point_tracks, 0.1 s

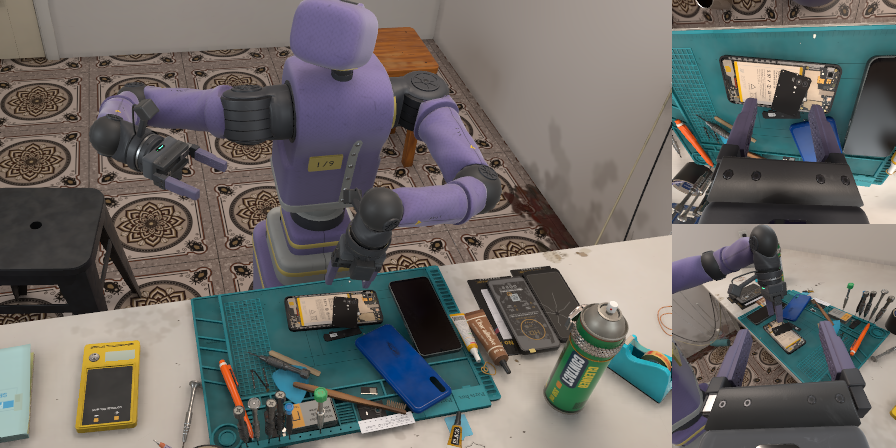R -201 -71 1073, 90 39 -21, -42 59 -68, 68. L 21 90 1141, -25 62 74, 97 11 23, 52. Camera 918, 8 -73 -68
0: (139.7, 148.2, 1.098)
1: (220.0, 161.7, 1.103)
2: (188.6, 193.1, 1.043)
10: (368.6, 232.8, 1.053)
11: (368.5, 279.7, 1.150)
12: (326.3, 275.5, 1.133)

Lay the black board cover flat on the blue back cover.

0: (139.7, 148.2, 1.098)
1: (220.0, 161.8, 1.103)
2: (188.6, 193.2, 1.043)
10: (359.5, 237.8, 1.068)
11: (368.3, 288.8, 1.157)
12: (325.4, 284.8, 1.149)
